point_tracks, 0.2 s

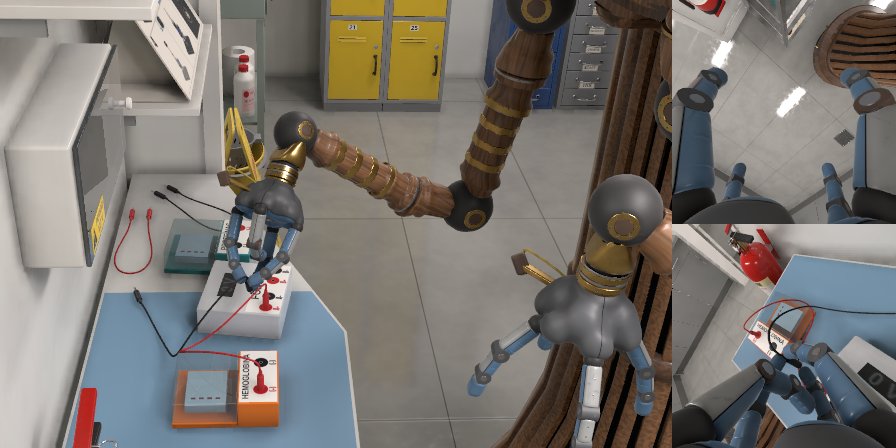R -156 92 1686, -29 93 -24, 13 29 95, 0, tips 0 34 122, 11 0 178, 1 46 179, -10 0 178. L 290 220 1219, -13 83 54, 2 -54 84, 195, tips 0 110 179, 110 0 179, 0 -110 179, -110 0 179. Base. Camera 1127, 3 -85 -52
0: (268.0, 212.7, 1.715)
1: (246.2, 273.4, 1.676)
2: (248.7, 276.1, 1.695)
3: (0.000, 0.034, 0.122)
4: (0.011, 0.000, 0.178)
5: (0.001, 0.046, 0.179)
6: (-0.010, 0.000, 0.178)
10: (585.2, 321.1, 1.154)
11: (545.7, 339.8, 1.310)
12: (576.1, 455.7, 1.128)
13: (0.000, 0.110, 0.179)
14: (0.110, 0.000, 0.179)
15: (0.000, -0.110, 0.179)
16: (-0.110, 0.000, 0.179)
base: (0.000, 0.000, 0.000)

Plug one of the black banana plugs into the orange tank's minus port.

0: (284.7, 230.1, 1.717)
1: (264.2, 288.3, 1.662)
2: (266.4, 292.3, 1.680)
4: (-0.002, 0.000, 0.171)
5: (0.001, 0.047, 0.178)
6: (0.002, 0.000, 0.171)
10: (585.3, 321.1, 1.155)
11: (545.9, 340.0, 1.310)
12: (576.3, 455.7, 1.128)
